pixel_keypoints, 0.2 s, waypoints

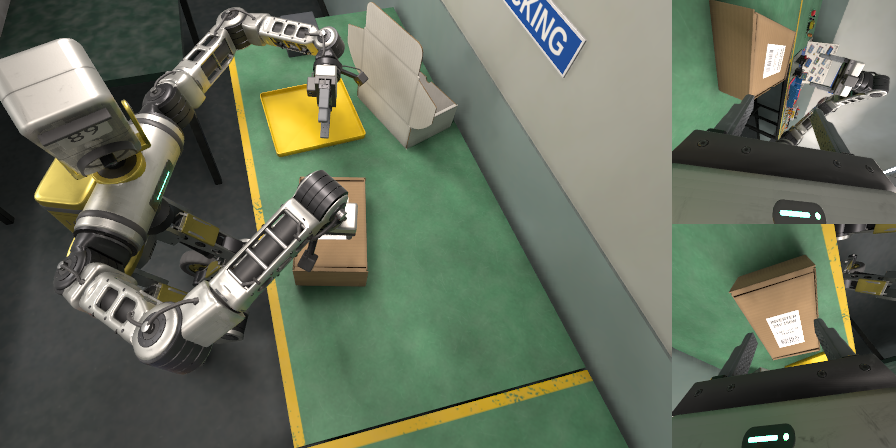R -20 15 784, 0 26 97, -100 -6 2, 80. L -28 -228 939, -6 98 -18, -1 -18 -98, 80. Base. Camera 881, 1 -50 -86

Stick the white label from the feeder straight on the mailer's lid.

done
